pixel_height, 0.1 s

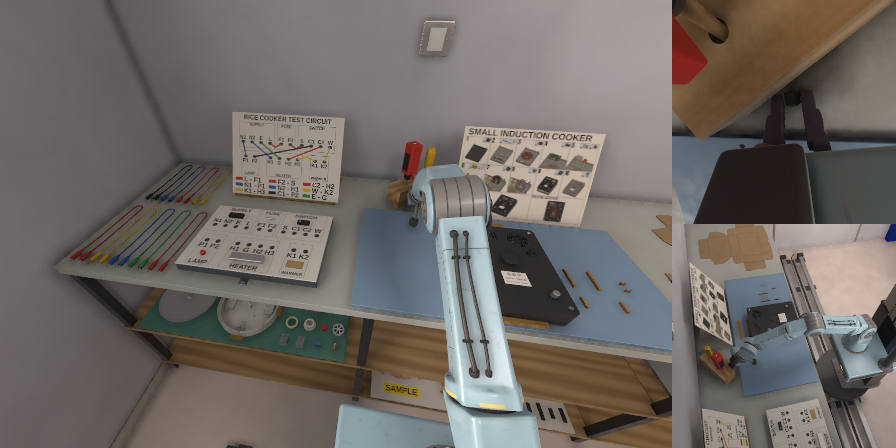R 275 579 757, 0 81 58, 100 0 -1, 17. Base. Camera 598, 0 67 74, 100 0 0

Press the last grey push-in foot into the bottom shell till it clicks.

R410203018500500500483 B500500500
